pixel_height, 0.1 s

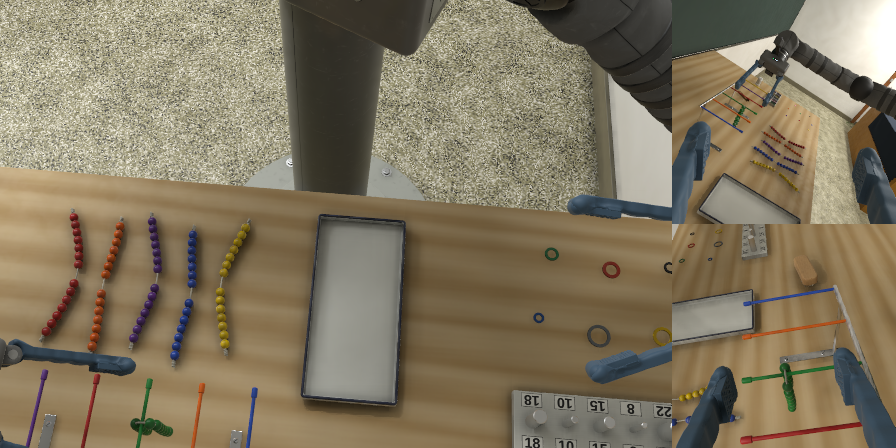R -222 786 123, 79 61 -7, -8 0 -100, 87. L 224 598 200, -98 21 -3, -10 -35 93, 124. Camera 957, 1 92 39, 100 -1 0

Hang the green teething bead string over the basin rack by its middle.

R060404219500500500532
